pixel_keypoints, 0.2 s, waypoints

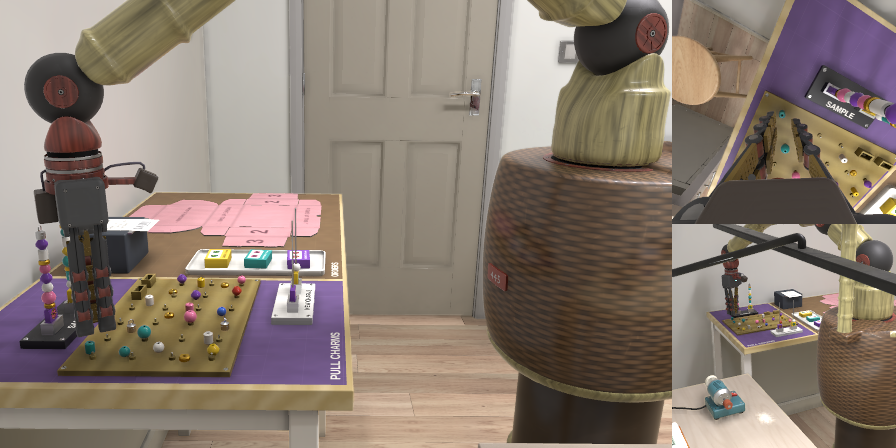R -309 113 747, 0 96 28, -49 -24 84, 23. Base. Camera 368, 1 -96 -27

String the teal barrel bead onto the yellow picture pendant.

R241499492255644493249624493 B500500500
